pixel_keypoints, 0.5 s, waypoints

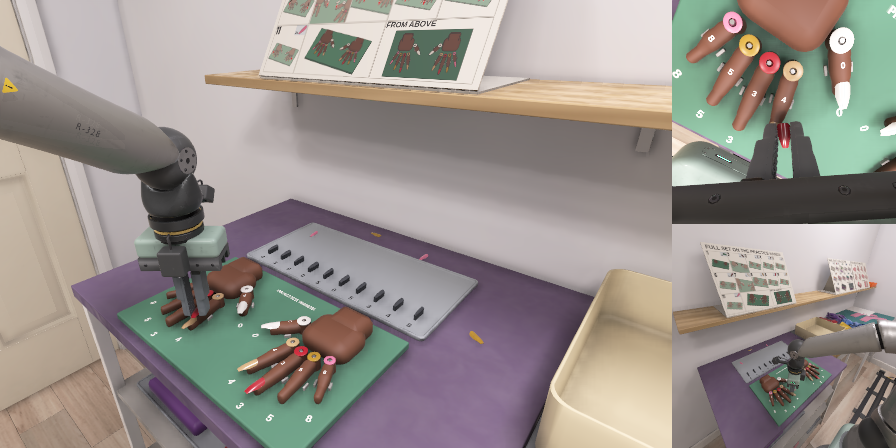R -207 120 610, 3 90 43, 100 -1 -5, 11. Base. Camera 414, -2 -91 -42

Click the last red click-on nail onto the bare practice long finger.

R313513514326615525336624503 B500499500
